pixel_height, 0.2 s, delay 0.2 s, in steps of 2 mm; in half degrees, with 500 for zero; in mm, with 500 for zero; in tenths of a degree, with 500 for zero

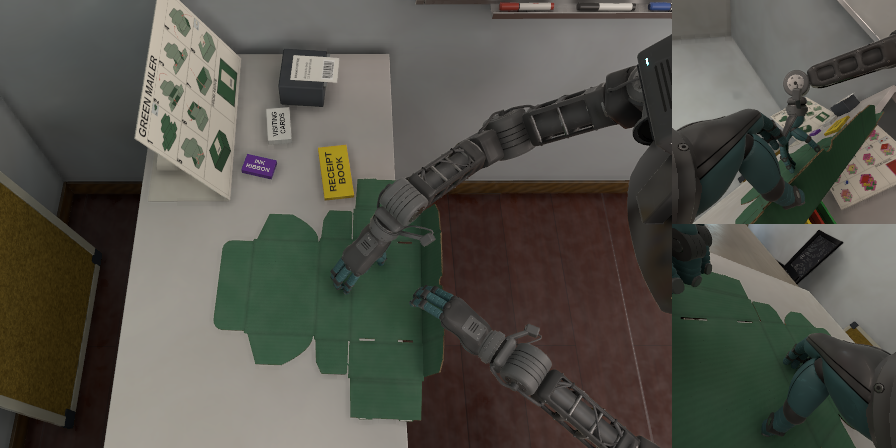R 56 1351 542, -2 100 -1, -78 -2 -62, 88, tips 15 -5 124, 21 97 126, 3 99 125, -12 99 121. L 192 1283 446, -55 70 44, 55 71 -43, 71, tips 16 -1 124, 21 -87 125, 4 -87 125, -12 -87 122. Base. Camera 2147, 0 90 44, 100 0 0

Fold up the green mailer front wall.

R363276391500499499485t498510502i500500500m501502502r500500500 L407304431492500490482t498487501i500500500m500500500r500500500 B500500500
